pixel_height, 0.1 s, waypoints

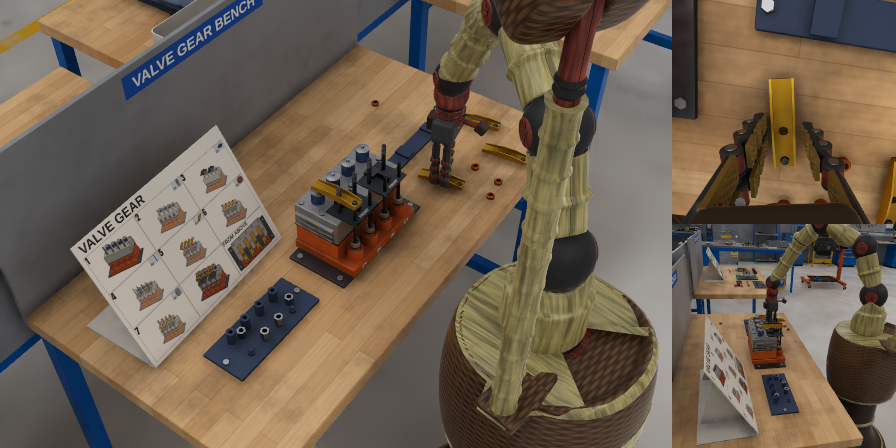R 224 1418 1526, -1 100 1, 43 0 90, 39. Base. Camera 1451, -2 72 69, 100 2 0

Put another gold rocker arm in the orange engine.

R443173026500500500500 B501499500
